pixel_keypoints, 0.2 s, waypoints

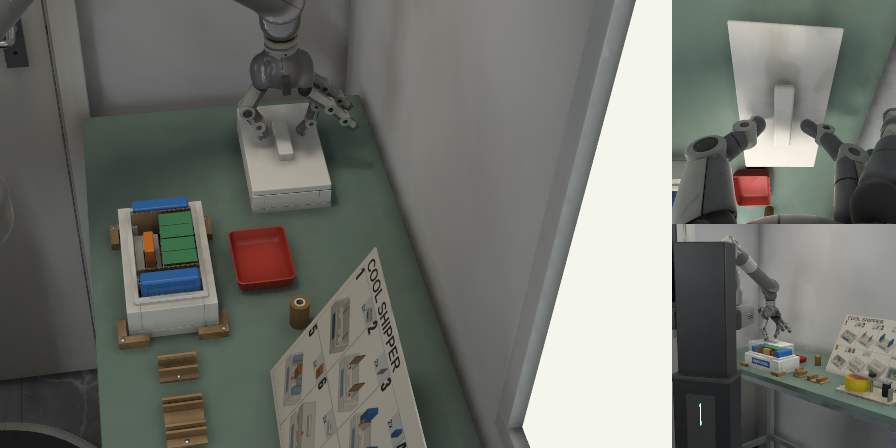R -97 -179 2063, -1 72 69, 98 -11 13, 47, tips 0 -37 176, 30 124 157, 0 33 178, -30 124 157. Base. Camera 1394, 4 -72 -69

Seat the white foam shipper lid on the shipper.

R445286506432365506463361505t500503500i500501500m500498500r500501500 B500500500
